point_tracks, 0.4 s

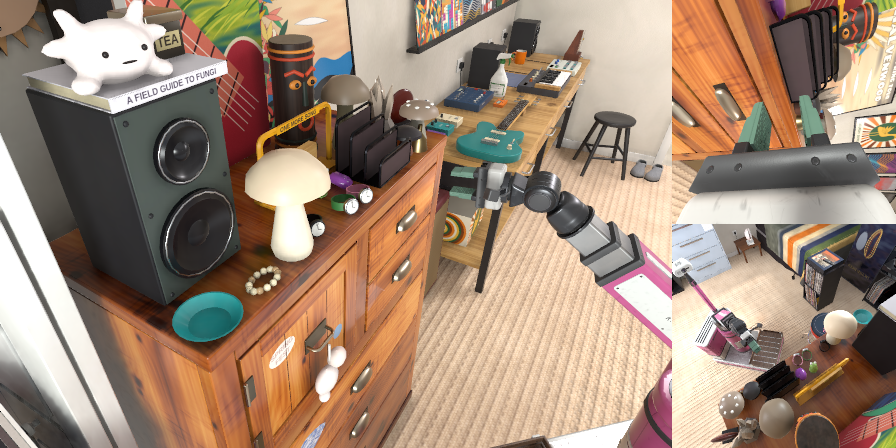R 283 -99 1079, -89 -16 42, -5 -90 -44, 38. Camera 1792, 0 -83 -56
0: (510.3, 187.2, 1.028)
1: (455.3, 192.0, 1.092)
2: (457.1, 168.9, 1.066)

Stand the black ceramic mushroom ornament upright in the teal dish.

0: (505.9, 162.2, 1.084)
1: (455.0, 161.5, 1.154)
2: (458.2, 140.0, 1.122)
